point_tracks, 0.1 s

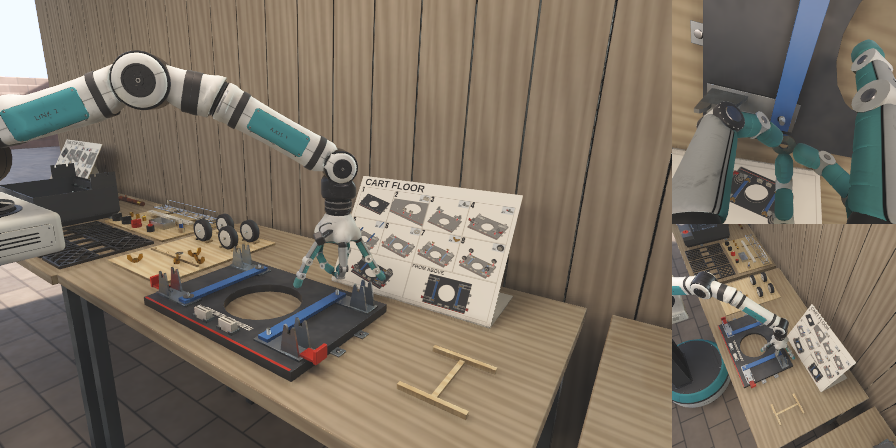R 2 118 973, -2 96 28, -23 -28 93, 17, tips 0 -16 133, 94 -30 143, 10 14 132, -10 14 133, -97 -32 142. Base. Camera 464, 1 -96 -28
0: (336.8, 224.1, 0.939)
1: (337.7, 277.3, 0.956)
2: (333.9, 270.9, 0.990)
3: (0.000, -0.016, 0.133)
4: (0.094, -0.030, 0.143)
5: (0.010, 0.014, 0.132)
6: (-0.010, 0.014, 0.133)
7: (-0.097, -0.032, 0.142)
base: (0.000, 0.000, 0.000)

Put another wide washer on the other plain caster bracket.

0: (337.2, 229.8, 0.942)
1: (337.8, 281.4, 0.965)
2: (335.6, 277.6, 0.986)
3: (0.000, -0.013, 0.130)
4: (0.095, -0.031, 0.143)
5: (0.009, 0.012, 0.131)
6: (-0.008, 0.011, 0.130)
7: (-0.102, -0.033, 0.138)
